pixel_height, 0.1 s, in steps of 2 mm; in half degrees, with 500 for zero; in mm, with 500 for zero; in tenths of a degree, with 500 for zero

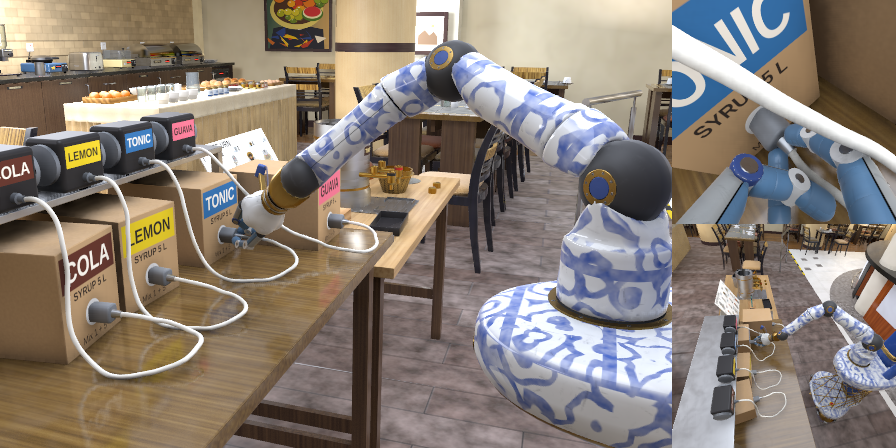R -200 396 1300, -55 60 58, 79 61 12, 20, tips 0 28 103, 13 2 147, -13 1 147. Base. Camera 1252, 0 28 96, 100 0 0

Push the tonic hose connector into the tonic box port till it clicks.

R239233429500500501495t500500500i494491495m509508497
